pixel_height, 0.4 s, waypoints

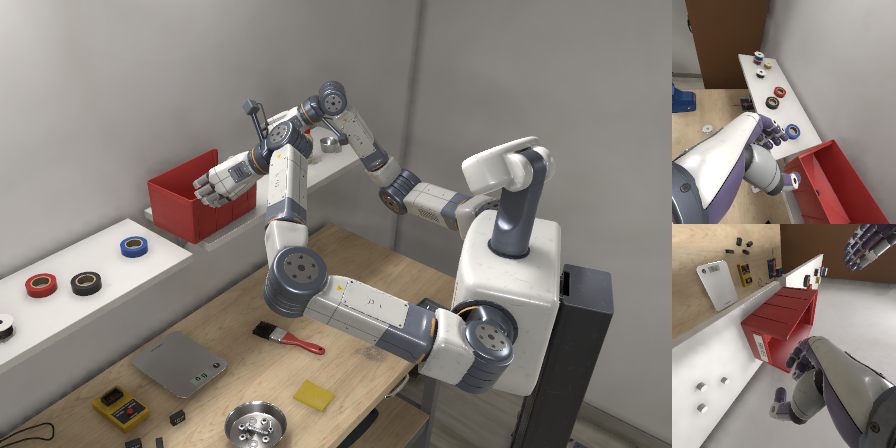R -143 771 1581, -57 61 55, -59 16 -79, 19, tips 17 23 106, 17 71 108, 6 43 75, -10 40 66, -22 39 60. L -233 707 1276, -45 58 69, 71 -23 66, 52, tips 15 -13 124, 21 -80 126, 4 -81 125, -12 -81 122, -28 -83 109. Base. Camera 1327, 3 54 84, 100 -5 0

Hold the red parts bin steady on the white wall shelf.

R234154560452525498501t500500500i501500499m500500500r500500500l500500500 L202184592491489508501t500501500i500500500m500499500r500500500l500500500 B500500500
